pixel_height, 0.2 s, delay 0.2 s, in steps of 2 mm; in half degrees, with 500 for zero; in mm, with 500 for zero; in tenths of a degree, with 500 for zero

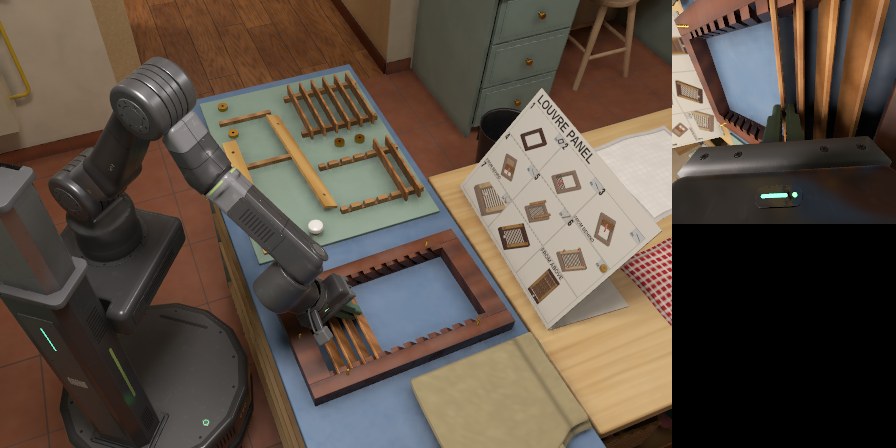R 39 1088 688, 59 77 25, -70 64 -30, 5. Base. Camera 2001, 0 76 65, 100 0 0

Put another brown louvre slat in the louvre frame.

R349310460500500500515 B500500500
